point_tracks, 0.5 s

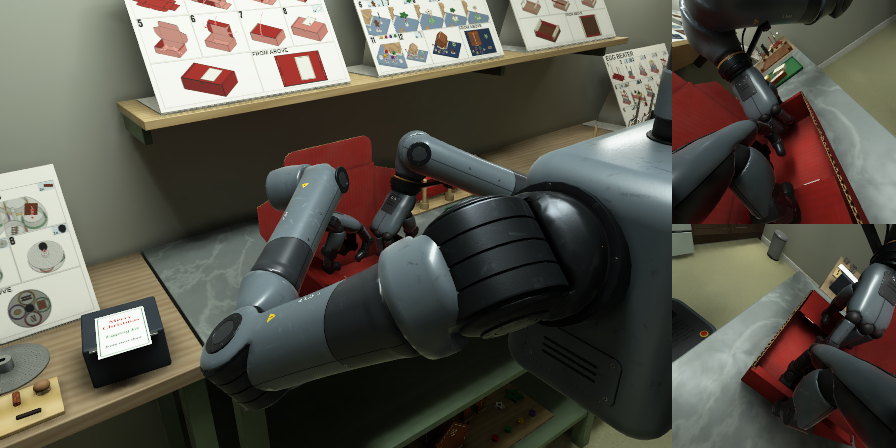R 139 65 1073, 28 79 55, -79 51 -33, 4, tips 16 34 123, 24 54 122, 6 55 121, -14 43 56. L 19 81 1005, 6 90 44, -67 36 -65, 21, tips 18 -21 106, 26 -74 109, 6 -44 75, -13 -40 66. Base. Camera 555, -5 -90 -42
0: (388.9, 208.1, 1.007)
1: (406.1, 251.4, 1.077)
2: (397.4, 257.6, 1.069)
3: (0.016, 0.034, 0.123)
4: (0.024, 0.054, 0.122)
5: (0.006, 0.055, 0.121)
6: (-0.014, 0.043, 0.056)
10: (341.9, 208.4, 0.953)
11: (337.9, 268.8, 0.992)
12: (351.9, 260.1, 1.018)
13: (0.018, -0.021, 0.106)
14: (0.026, -0.074, 0.109)
15: (0.006, -0.044, 0.075)
16: (-0.013, -0.040, 0.066)
base: (0.000, 0.000, 0.000)

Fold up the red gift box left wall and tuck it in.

0: (389.8, 214.6, 1.016)
1: (407.6, 257.2, 1.085)
2: (400.3, 262.6, 1.078)
3: (0.022, 0.068, 0.106)
4: (0.023, 0.041, 0.117)
5: (0.006, 0.044, 0.116)
6: (-0.014, 0.043, 0.057)
10: (297.4, 179.8, 0.875)
11: (305.6, 242.0, 0.931)
12: (322.0, 229.0, 0.953)
13: (0.017, -0.019, 0.107)
15: (0.006, -0.044, 0.074)
